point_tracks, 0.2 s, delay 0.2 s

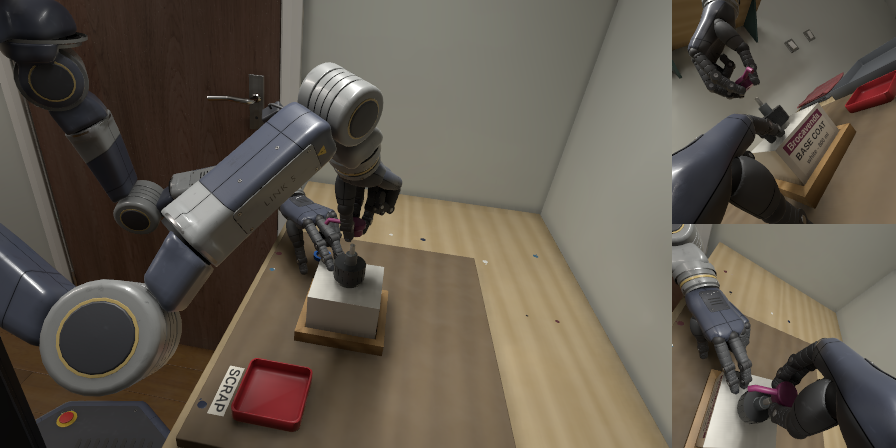R 27 6 635, -8 87 49, 46 -40 79, 15, tips 15 31 124, 24 59 126, 6 63 126, -10 43 56, -22 42 51. L -32 75 758, 28 96 -2, -50 17 85, 96, tips 15 12 123, 24 -105 124, 6 -107 125, -10 -40 66, -21 -39 60. Base. Camera 514, 8 -87 -49
0: (362.1, 150.5, 0.576)
1: (347.8, 231.8, 0.621)
2: (357.9, 222.1, 0.649)
3: (0.015, 0.031, 0.124)
4: (0.024, 0.059, 0.126)
5: (0.006, 0.063, 0.126)
6: (-0.010, 0.043, 0.056)
7: (-0.022, 0.042, 0.051)
10: (297.9, 200.5, 0.761)
11: (302.6, 267.5, 0.807)
12: (333.3, 262.0, 0.709)
13: (0.015, 0.012, 0.123)
14: (0.024, -0.105, 0.124)
15: (0.006, -0.107, 0.125)
16: (-0.010, -0.040, 0.066)
17: (-0.021, -0.039, 0.060)
base: (0.000, 0.000, 0.000)

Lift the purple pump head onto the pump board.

0: (371.5, 153.9, 0.565)
1: (357.6, 234.0, 0.617)
2: (364.3, 228.6, 0.632)
3: (0.016, 0.041, 0.121)
4: (0.023, 0.054, 0.124)
5: (0.006, 0.055, 0.123)
7: (-0.021, 0.041, 0.052)
10: (298.9, 195.3, 0.755)
11: (302.6, 262.2, 0.802)
12: (332.0, 258.9, 0.710)
14: (0.023, -0.092, 0.128)
15: (0.006, -0.092, 0.126)
17: (-0.022, -0.039, 0.059)
